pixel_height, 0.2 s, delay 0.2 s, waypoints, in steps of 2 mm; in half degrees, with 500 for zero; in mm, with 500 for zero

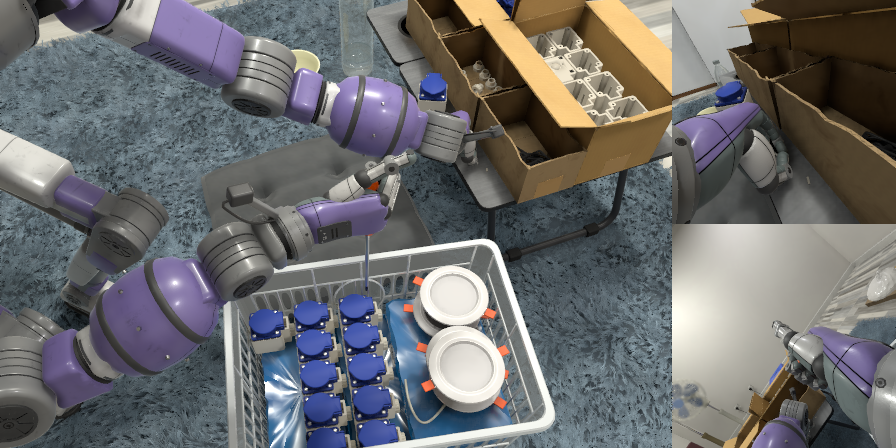R 28 587 520, 37 0 93, 93 0 -37, 0, tips 66 95 79, 22 43 69, 5 43 69, -12 40 67. L 214 898 783, 40 92 3, 6 1 -100, 0, tips 17 -39 106, 19 -50 107, 6 -44 70, -10 -41 63. Camera 1166, -4 82 58, 100 4 0

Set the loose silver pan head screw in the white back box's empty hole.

R379152289500501500500t498501500i500501497m501502496r500501498 L470156134t500500500i500501499m500500500r500501500
